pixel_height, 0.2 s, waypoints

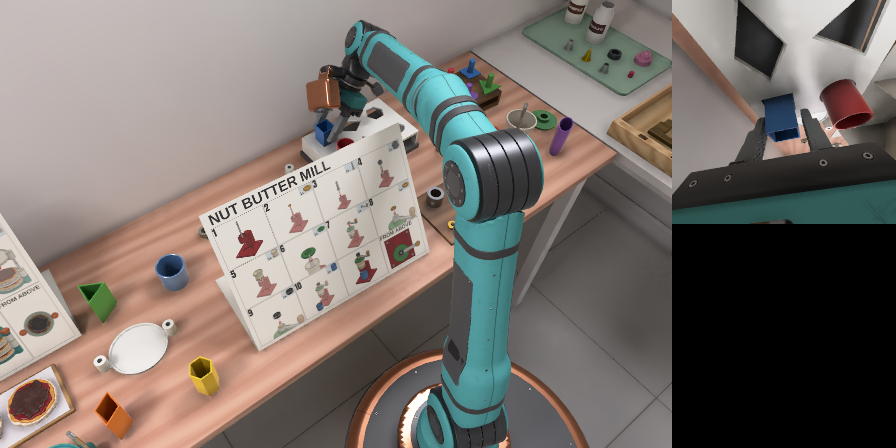R -27 919 975, -43 84 -33, 60 -1 -80, 46. Base. Camera 1006, 0 80 60, 100 0 0

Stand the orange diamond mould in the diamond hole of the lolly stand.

R324126099 B500500500
